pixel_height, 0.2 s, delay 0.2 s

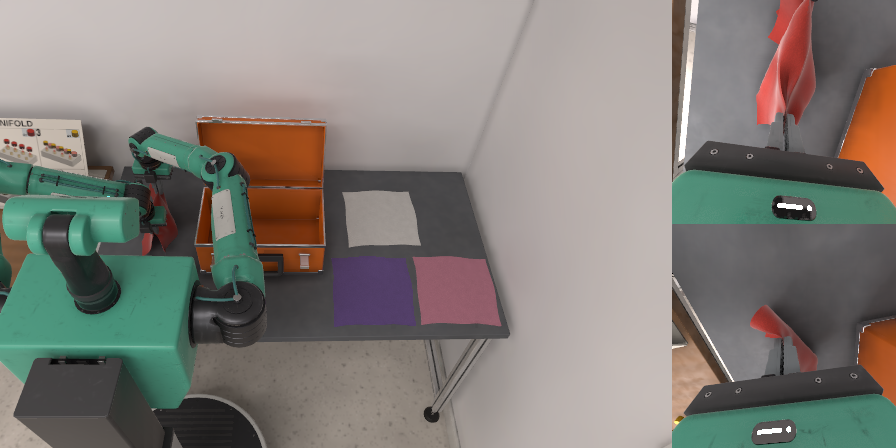R -490 1226 1126, 0 100 1, 100 0 1, 2. L -474 1241 970, -2 96 27, 99 -1 11, 4. Base. Camera 1329, 6 77 64, 100 -8 0

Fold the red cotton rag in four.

R157184130500511500498 L143223125499517500502 B500500500
